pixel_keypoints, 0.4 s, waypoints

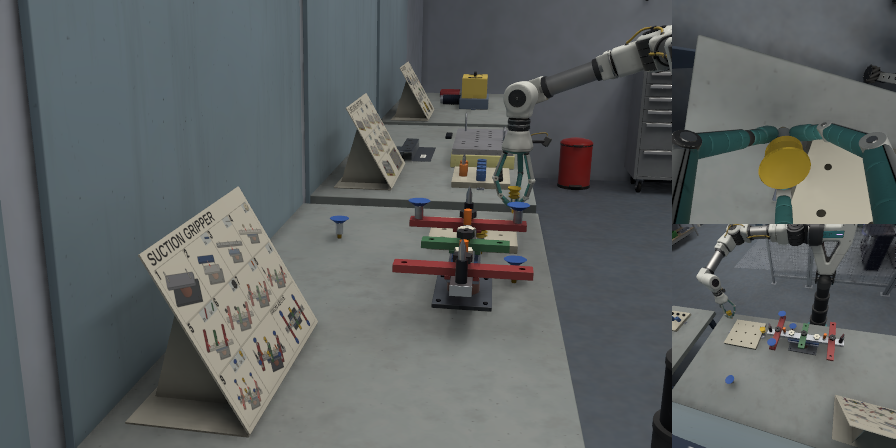R 490 -57 2192, 0 96 27, -42 25 -87, 13, tips 0 -13 198, 11 6 198, -11 6 198. Base. Camera 603, 0 -96 -27

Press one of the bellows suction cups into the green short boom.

R678400499677463497675465502t500512496i482490493m517490493 B500500500
